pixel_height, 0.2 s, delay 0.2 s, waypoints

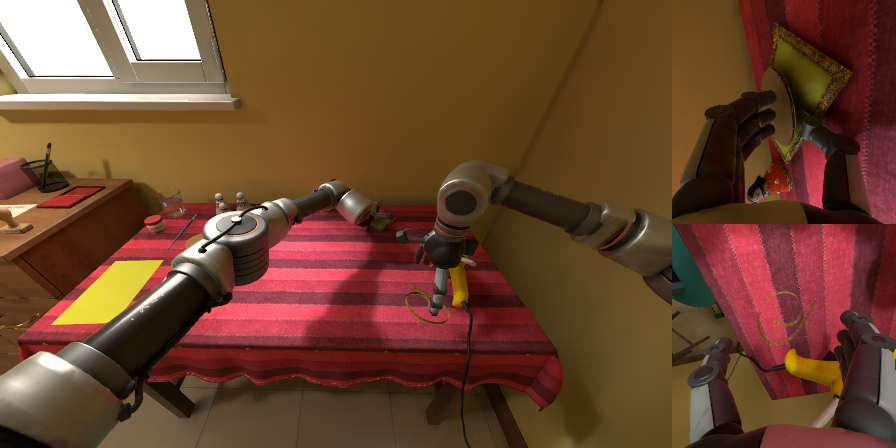R 220 427 351, 0 100 0, 20 0 98, 124, tips 0 -71 145, 23 70 147, 0 70 147, -23 70 147. L 123 485 704, 31 62 73, -24 79 -57, 19, tips 0 19 145, 23 -18 146, 0 -17 147, -23 -17 147. Base. Camera 521, 0 60 80, 100 0 0

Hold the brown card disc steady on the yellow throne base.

R429280095500500500501t500499500i500500500m500500500r500500500 L366216054496495492499t500501500i500500500m500500500r500500500 B500500500
